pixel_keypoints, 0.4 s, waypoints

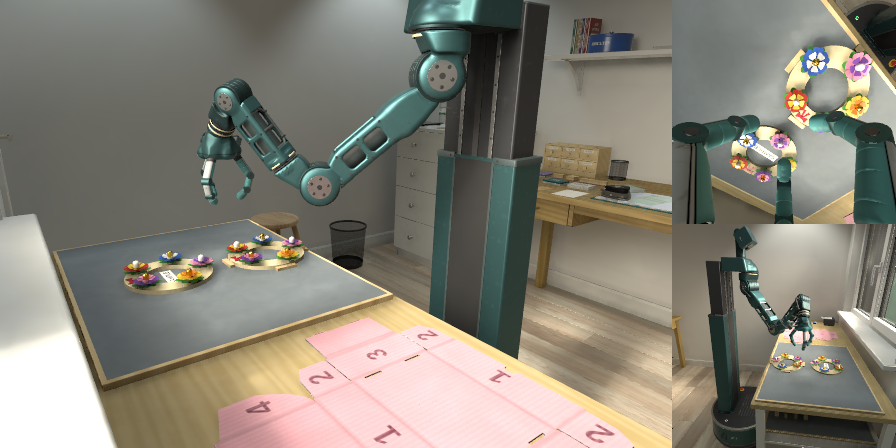R -270 -65 1143, 0 96 28, 71 19 -68, 64, tips 0 -40 147, 35 20 147, -35 20 147. Base. Camera 416, 0 -96 -28

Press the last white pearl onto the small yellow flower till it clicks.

R382376497377448496395455500t500500500i500500500m500500500
